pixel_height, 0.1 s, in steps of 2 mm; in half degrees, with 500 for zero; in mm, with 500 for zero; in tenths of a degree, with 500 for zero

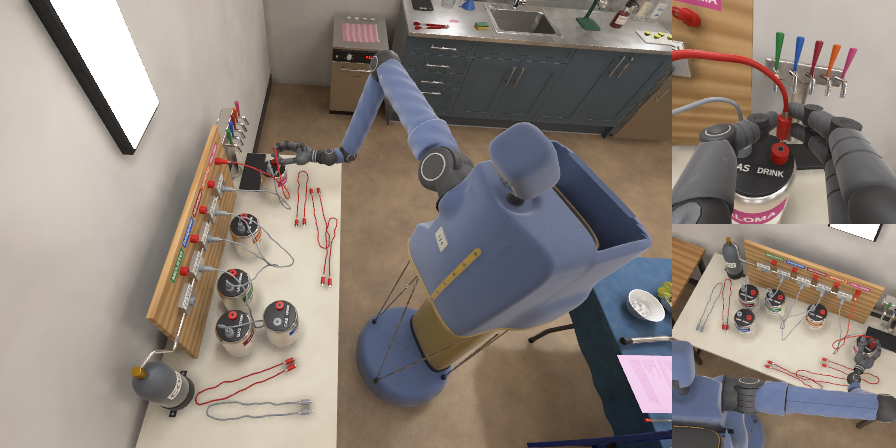R -219 1186 1231, -97 12 19, 18 -9 98, 9, tips 0 -17 175, 15 11 177, -15 17 177. Base. Camera 1460, 5 82 57, 100 -6 0

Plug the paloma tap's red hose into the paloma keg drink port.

R275151137500500500491t500523488i500482492m500480492 B500500500
